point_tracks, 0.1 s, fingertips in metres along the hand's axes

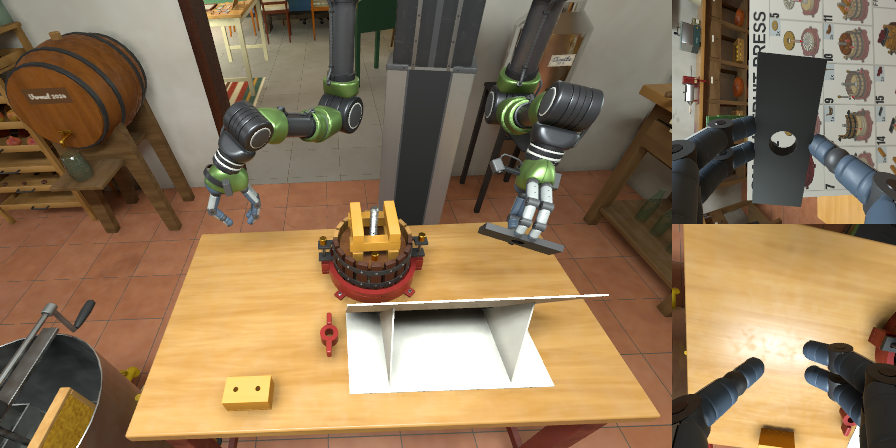R -231 -14 800, 4 73 68, 95 -23 19, 32, tips 0 -25 146, 12 24 146, -12 24 147. L 336 18 613, -34 93 -17, 10 22 97, 40, tips 0 28 145, 12 -29 146, -12 -29 146. Base. Camera 730, -3 -73 -68
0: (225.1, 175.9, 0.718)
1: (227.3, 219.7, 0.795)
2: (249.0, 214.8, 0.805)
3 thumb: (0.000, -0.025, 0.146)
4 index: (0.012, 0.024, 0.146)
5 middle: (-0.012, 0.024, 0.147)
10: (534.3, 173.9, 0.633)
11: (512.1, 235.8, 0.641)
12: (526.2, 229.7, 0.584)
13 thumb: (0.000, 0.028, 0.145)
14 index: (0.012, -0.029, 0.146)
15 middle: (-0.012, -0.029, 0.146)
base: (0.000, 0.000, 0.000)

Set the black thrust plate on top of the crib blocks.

0: (225.1, 175.9, 0.718)
1: (227.3, 219.7, 0.795)
2: (248.9, 214.9, 0.805)
3 thumb: (0.000, -0.024, 0.145)
10: (525.1, 176.4, 0.640)
11: (497.2, 234.1, 0.644)
12: (498.3, 226.1, 0.605)
13 thumb: (0.000, 0.001, 0.134)
14 index: (0.012, -0.006, 0.139)
15 middle: (-0.012, -0.006, 0.139)
